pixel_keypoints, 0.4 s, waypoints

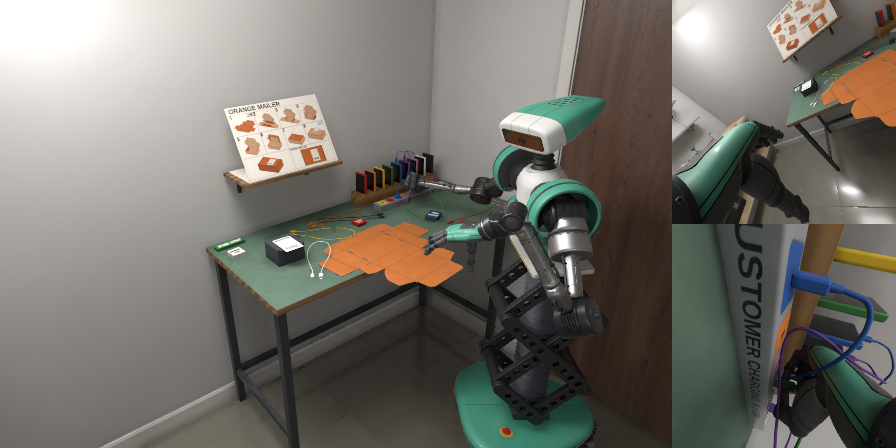R 429 -188 2433, 70 16 69, -63 -33 71, 3, tips 17 35 105, 21 61 108, 6 45 63, -10 43 56, -22 42 51. L 309 92 1288, -19 82 54, 83 43 -36, 96, tips 15 12 123, 21 -106 124, 4 -106 125, -13 -107 122, -28 -104 102. Base. Camera 1763, -4 -91 -42

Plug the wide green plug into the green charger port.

R570438501584445504583445500t503520488i501480487m500500500r500500500l501500500 L628495500 B500500500
